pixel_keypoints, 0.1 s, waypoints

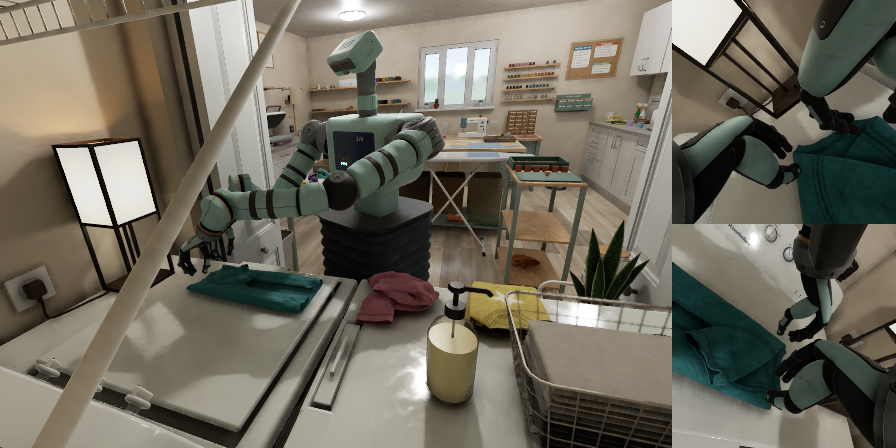R -325 88 950, 6 93 35, -65 30 -70, 20, tips 13 24 104, 18 56 105, 3 58 105. L -362 123 866, 6 93 35, 100 -3 -8, 18, tips 13 -27 103, 18 -57 104, 4 -57 105. Base. Camera 470, -6 -93 -35

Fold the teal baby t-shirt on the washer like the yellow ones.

R380503514395555514379563513t499496501i500502501m500501501 L354522518371583515356582519t500506501i500499501m500499501 B500500500
